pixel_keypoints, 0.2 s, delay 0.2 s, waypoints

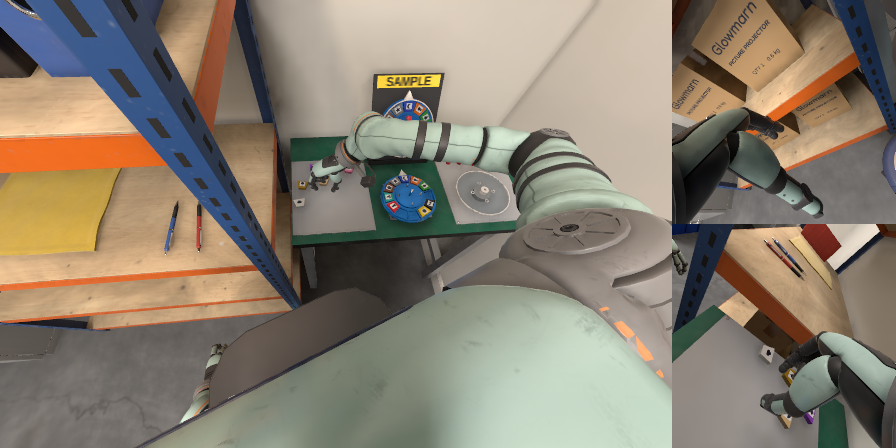R -30 -93 637, -3 46 89, -100 -9 1, 20, tips 12 17 105, 13 62 105, 5 37 63. L -313 404 704, -4 45 89, 42 82 -40, 81, tips 13 10 103, 18 -89 104, 3 -90 105. Base. Camera 903, 4 -45 -89

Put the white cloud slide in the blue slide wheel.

R471400492481454485467440503t500500500i500500500m500500500 L374712500396735500387681500t500500500i500500500m500500500 B500501501
